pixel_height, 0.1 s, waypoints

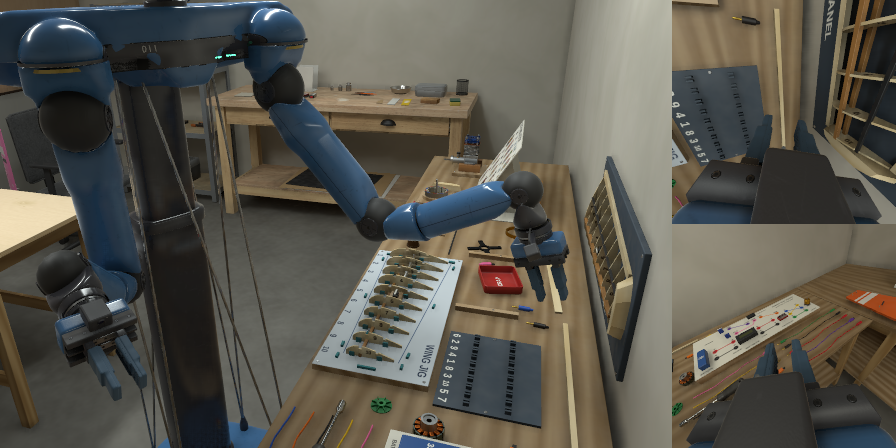R -284 468 577, 62 34 -71, -75 0 -66, 23. L 422 571 955, 33 93 -14, 79 -35 -50, 33. Base. Camera 752, -1 40 92, 100 2 0

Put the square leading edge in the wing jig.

R131401250501500500500 L549306147500501500500 B500500499
